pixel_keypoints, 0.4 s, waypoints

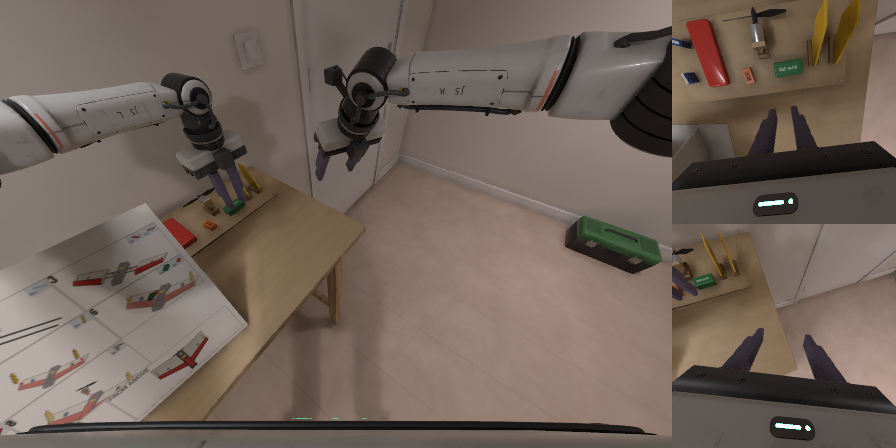R -2 -136 562, -21 26 94, 89 -34 30, 74. L -267 -62 597, 0 66 75, 58 -61 53, 26. Base. Head 0 49. Camera 506, 0 -66 -75

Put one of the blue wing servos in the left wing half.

R510374502 L339420484369468491358486482 E499500
